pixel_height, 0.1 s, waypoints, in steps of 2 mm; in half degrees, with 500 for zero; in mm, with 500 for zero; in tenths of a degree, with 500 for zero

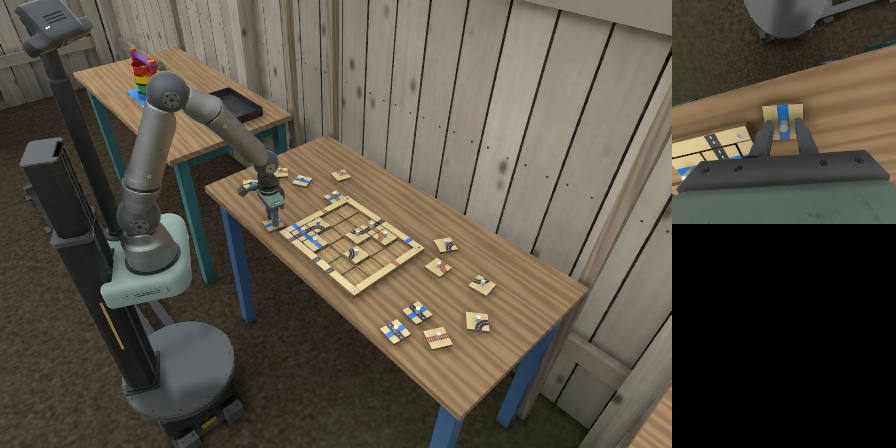R -214 1002 1220, 0 100 0, -51 0 86, 30. Base. Camera 1809, 0 64 77, 100 0 0

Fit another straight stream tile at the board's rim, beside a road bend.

R272219404500501501470 B500500500
